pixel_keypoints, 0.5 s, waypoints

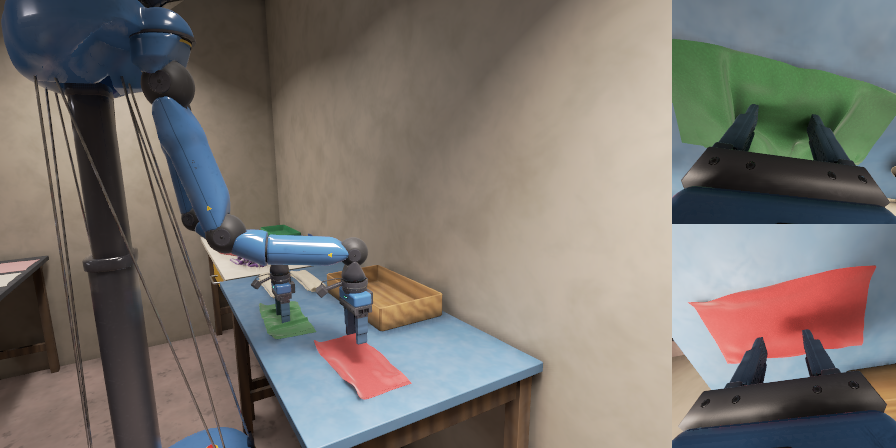R 54 291 997, 4 98 17, -41 -14 90, 51. L -184 317 1305, 4 98 17, -37 -14 92, 70. Base. Camera 541, -4 -98 -17

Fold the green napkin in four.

R518598500 L443579498442622501449637494 B500500500
